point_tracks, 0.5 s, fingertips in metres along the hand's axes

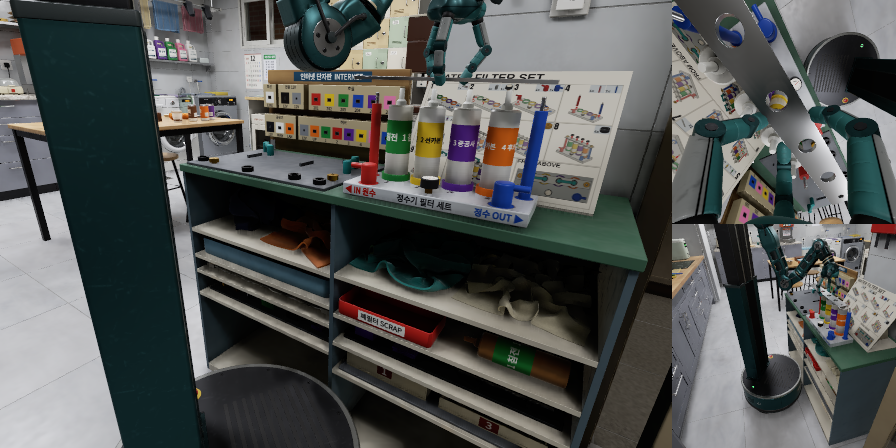R 208 -273 682, -3 94 35, -100 -4 4, 48, tips 0 -29 150, 36 21 153, -23 13 150. Base. Camera 983, 2 -94 -35
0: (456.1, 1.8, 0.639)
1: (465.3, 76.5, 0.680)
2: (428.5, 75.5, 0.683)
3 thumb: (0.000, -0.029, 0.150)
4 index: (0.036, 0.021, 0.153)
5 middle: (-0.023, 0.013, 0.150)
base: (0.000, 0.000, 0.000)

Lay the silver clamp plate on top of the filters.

0: (459.3, 5.8, 0.665)
1: (464.6, 77.5, 0.703)
2: (436.5, 76.6, 0.705)
3 thumb: (0.000, -0.023, 0.148)
4 index: (0.012, 0.007, 0.144)
5 middle: (-0.011, 0.007, 0.145)
